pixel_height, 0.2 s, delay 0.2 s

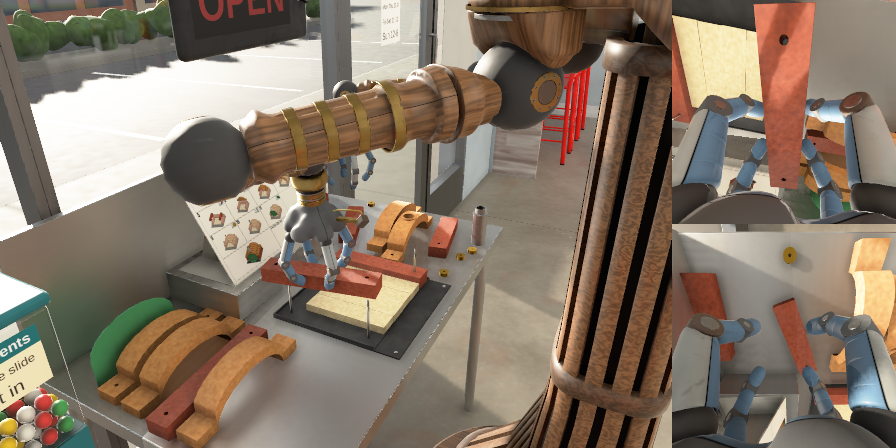R 19 631 1664, 1 100 0, 25 0 -97, 93, tips 0 -57 179, 56 -1 178, -1 56 178, -57 0 179. L -59 608 1023, 4 100 8, 42 5 -91, 74, tips 0 49 178, 45 -2 177, 2 -45 177, -46 2 178. Base. Camera 787, -2 43 90, 100 4 0

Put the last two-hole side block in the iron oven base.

R348177157500500500501t500500500i500500500m500501500r500500500 L324269164502520500485t500486495i479513491m490520492r521486491 B500500500
